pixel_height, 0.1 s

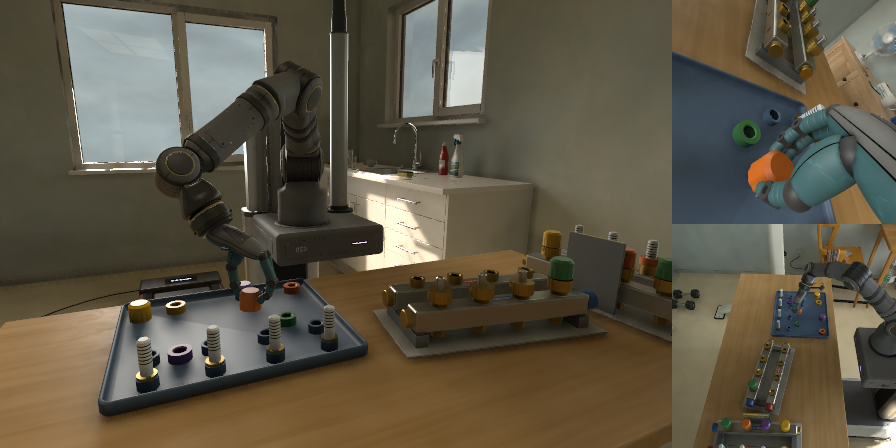R -133 239 586, 0 100 0, 96 0 -27, 27, tips 13 19 104, 21 57 105, 6 59 105. Base. Camera 307, 0 21 98, 100 0 0

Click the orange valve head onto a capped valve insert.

R268282085500500500485t501518496i499491497m500491497 B500500500
